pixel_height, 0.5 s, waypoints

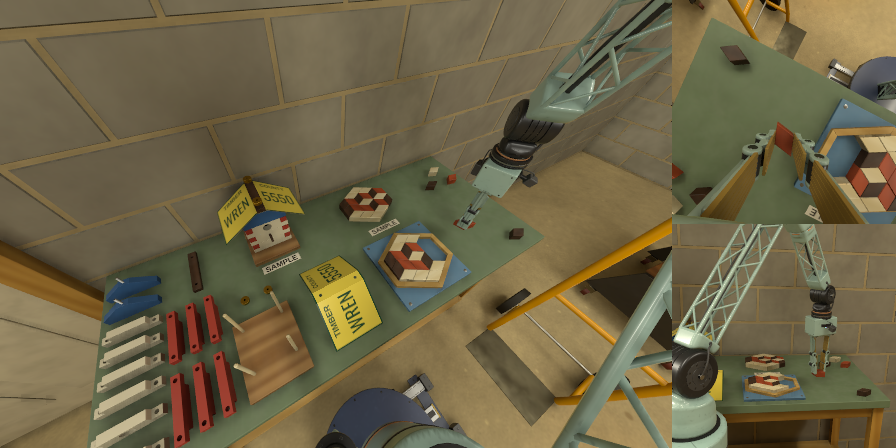R 450 579 505, 1 100 2, -67 2 -75, 33. Base. Camera 671, 0 77 64, 100 0 0

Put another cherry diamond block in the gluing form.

R447235090499530502492 B500500500
